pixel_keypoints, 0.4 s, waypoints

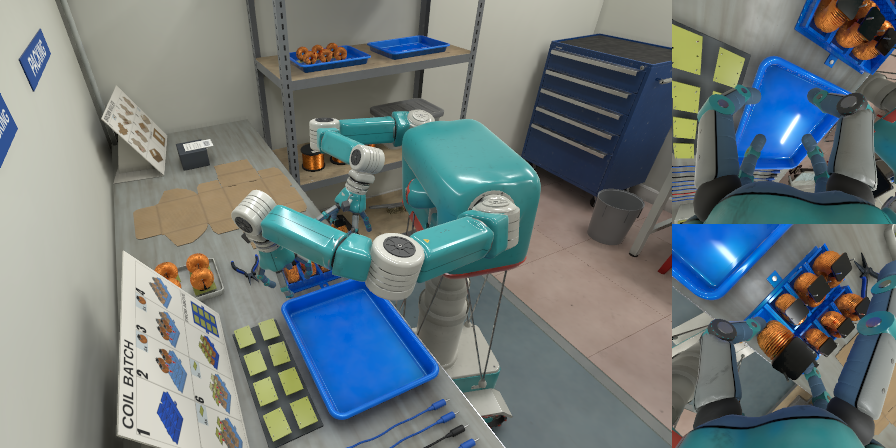R 11 21 1131, -32 87 38, -48 -49 73, 55, tips 0 -34 123, 98 0 106, 0 34 123, -97 0 107. L -108 128 954, 24 70 67, -12 -66 74, 69, tips 0 41 123, 41 0 123, 0 -41 123, -41 0 123. Base. Camera 1604, -2 -81 -58

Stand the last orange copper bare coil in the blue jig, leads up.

R518456501508522510499505501t500524491i500500500m500468486r500500500 L436541509451578502436623494t500500500i500500499m500500500r500500500 B500500500
